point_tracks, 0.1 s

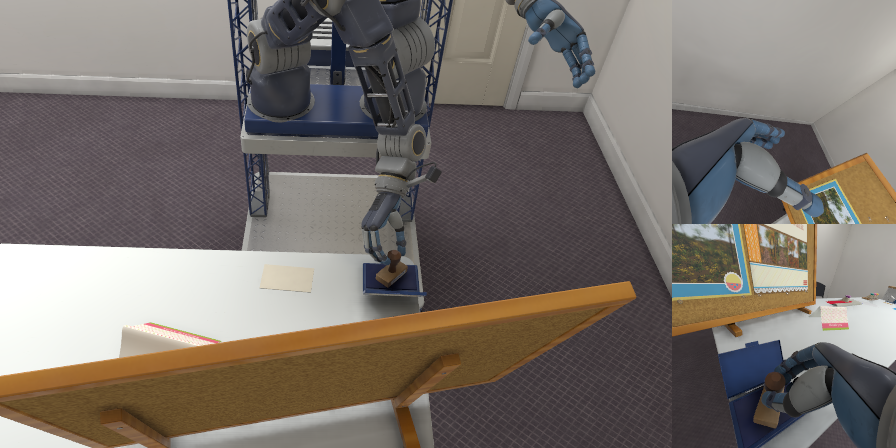R 107 58 1105, 33 92 20, -82 39 -41, 22, tips 13 21 105, 17 58 106, 3 55 105, -11 50 102. L 340 -254 883, -30 76 -57, -87 -47 -17, 81, tips 13 10 103, 18 -89 104, 3 -89 105, -11 -90 102. Camera 904, 3 -69 -72
0: (371.5, 194.3, 1.080)
1: (400.5, 248.9, 1.114)
2: (382.8, 258.1, 1.096)
3: (0.013, 0.021, 0.105)
4: (0.017, 0.058, 0.106)
5: (0.003, 0.055, 0.105)
6: (-0.011, 0.050, 0.102)
10: (566.6, 10.6, 0.951)
11: (533.5, 37.5, 0.875)
12: (587.0, 71.9, 0.891)
13: (0.013, 0.010, 0.103)
14: (0.018, -0.089, 0.104)
15: (0.003, -0.089, 0.105)
16: (-0.011, -0.090, 0.102)

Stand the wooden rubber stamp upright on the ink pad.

0: (370.8, 190.7, 1.078)
1: (403.1, 243.8, 1.115)
2: (378.8, 256.4, 1.091)
3: (0.013, 0.011, 0.105)
4: (0.017, 0.069, 0.106)
5: (0.003, 0.067, 0.105)
6: (-0.011, 0.067, 0.102)
10: (566.6, 10.7, 0.951)
11: (533.4, 37.5, 0.875)
12: (587.0, 71.9, 0.891)
